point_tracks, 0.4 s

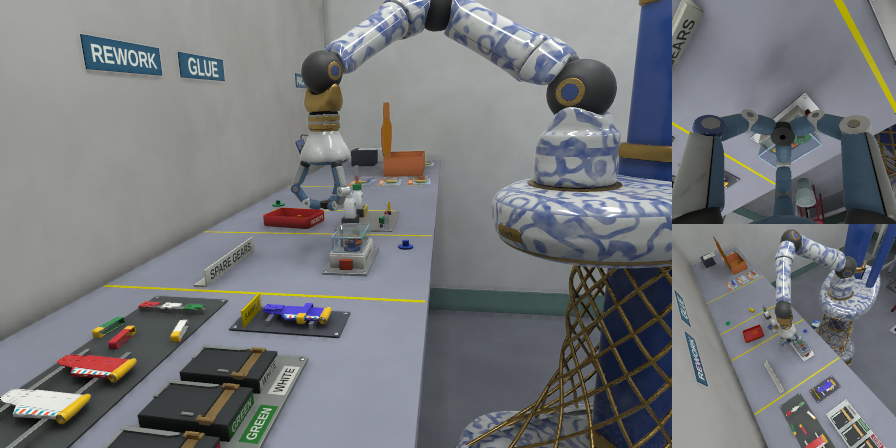R -17 -28 897, 3 97 25, 100 -5 5, 19, tips 0 -19 131, 15 8 131, -15 8 131. Base. Camera 282, -4 -97 -25
0: (323.9, 145.2, 0.867)
1: (316.3, 208.7, 0.896)
2: (336.5, 207.7, 0.898)
3: (0.000, -0.019, 0.131)
4: (0.015, 0.008, 0.131)
5: (-0.015, 0.008, 0.131)
base: (0.000, 0.000, 0.000)

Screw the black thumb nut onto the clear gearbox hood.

0: (337.4, 153.3, 0.826)
1: (333.6, 219.9, 0.851)
2: (345.9, 218.5, 0.858)
3: (0.000, -0.008, 0.124)
4: (-0.001, -0.001, 0.120)
5: (-0.001, -0.001, 0.121)
